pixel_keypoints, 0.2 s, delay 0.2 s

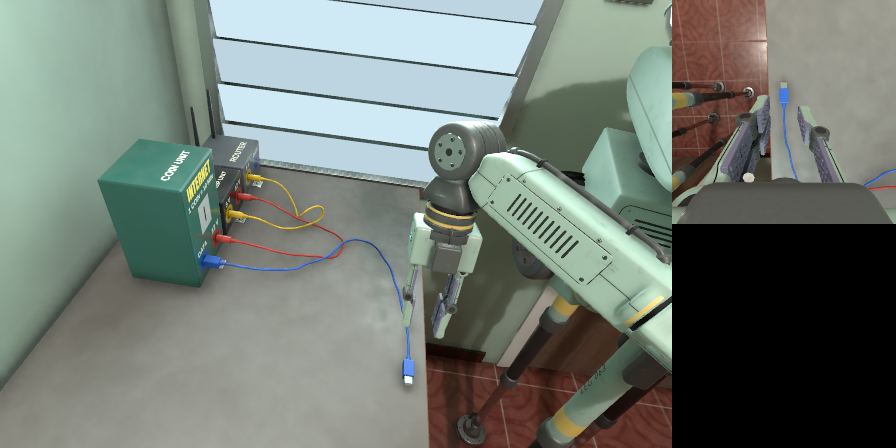R 127 133 593, -12 90 41, -99 -16 6, 33. Base. Camera 597, 8 -75 -65

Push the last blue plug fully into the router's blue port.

R599552540598660537564651536 B500500500
